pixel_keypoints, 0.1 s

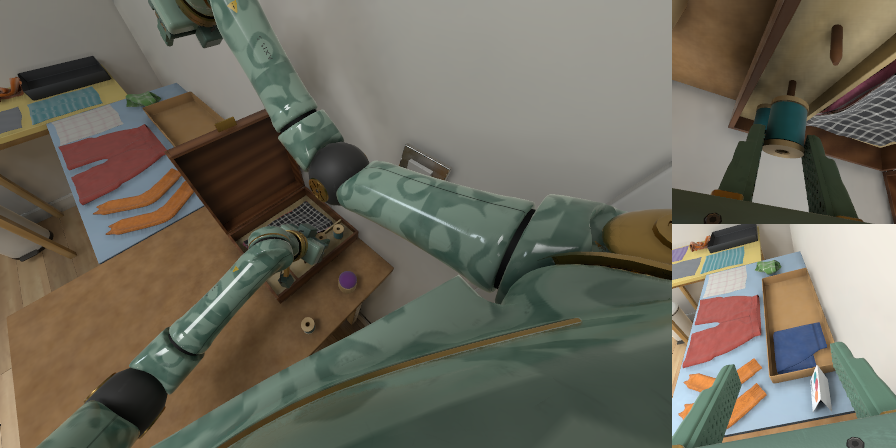R -275 -360 423, -60 -26 76, 73 -56 39, 73. L -44 41 616, 38 -4 93, -83 -46 32, 31. Base. Camera 620, 0 -57 -82

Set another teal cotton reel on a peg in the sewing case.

L460531509478518505489528509 B500500500
